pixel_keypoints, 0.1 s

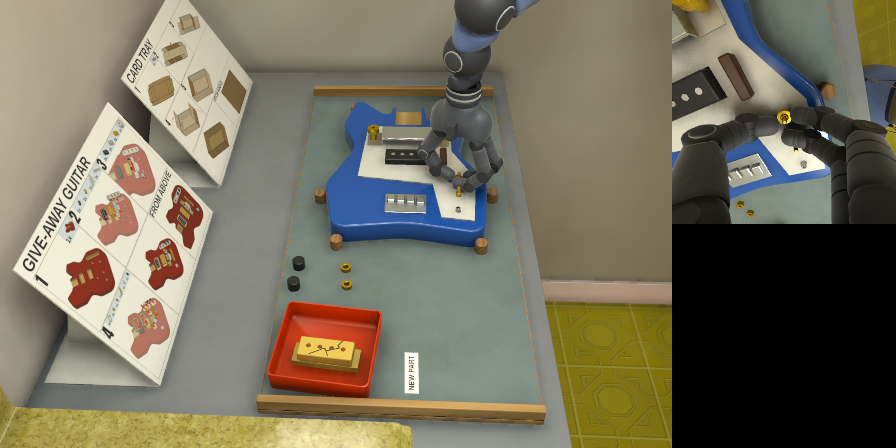R 225 -80 1345, 5 75 66, 85 31 -41, 6, tips 0 -17 158, 15 16 160, -15 8 159. Base. Camera 911, -5 -74 -67

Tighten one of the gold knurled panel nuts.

R624356500611433500629438500t500495500i500505500m500506500 B500500500
